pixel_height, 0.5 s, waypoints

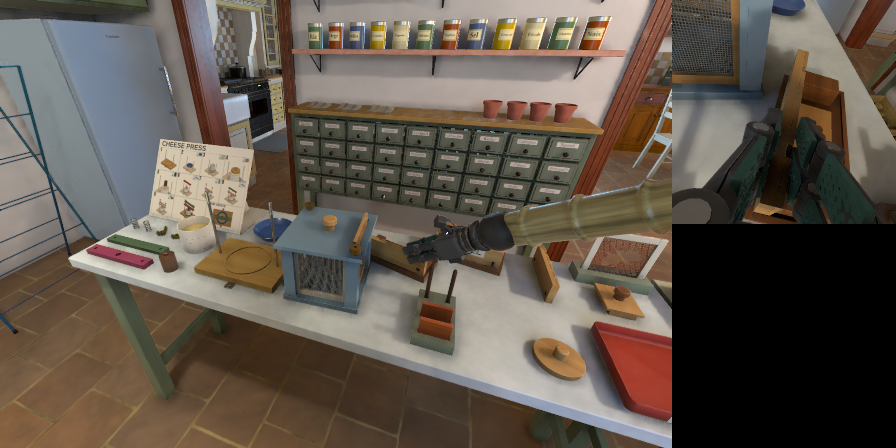R 217 500 693, -65 59 47, 60 2 80, 15. Base. Camera 579, 0 51 86, 100 0 0

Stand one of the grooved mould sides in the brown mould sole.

R445262079500480501493 B500500500
